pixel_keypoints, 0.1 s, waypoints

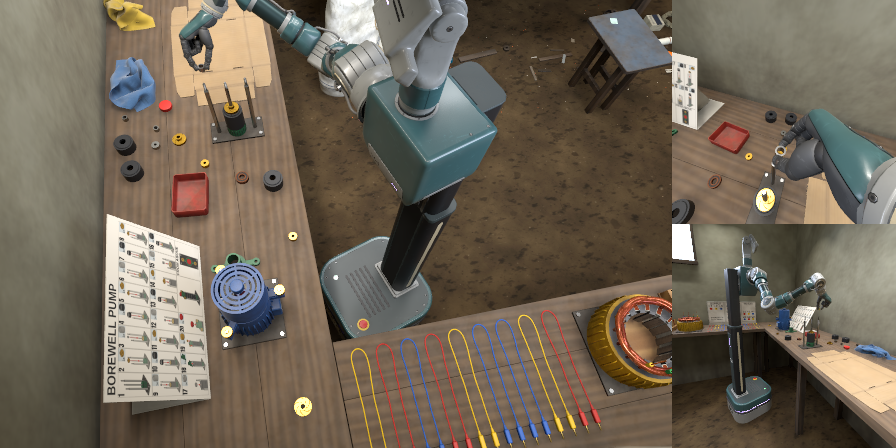R -369 -433 1250, 6 82 57, -98 14 -11, 4, tips 16 33 124, 15 60 125, 6 45 63, -10 43 56, -22 42 51. Base. Camera 2036, 3 -43 -90

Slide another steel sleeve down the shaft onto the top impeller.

R373190526385258524379259525t501514495i502486494m500499500r500500500l501500501 B500500500
